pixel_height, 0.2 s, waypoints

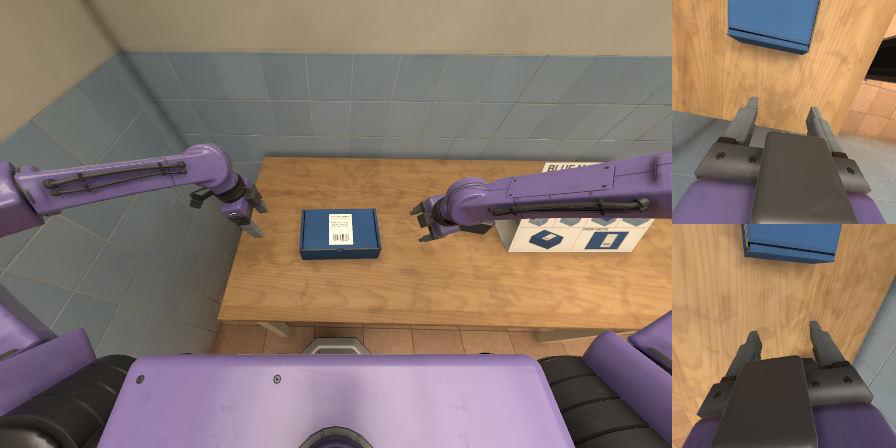R 242 541 342, -10 94 33, -26 -35 90, 70. L -208 513 338, 21 98 0, 2 0 -100, 70. Base. Head 0 57. Camera 700, 0 84 54, 100 0 0

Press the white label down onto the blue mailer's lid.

R421223160500500499500 L259220187500500500500 B500500500
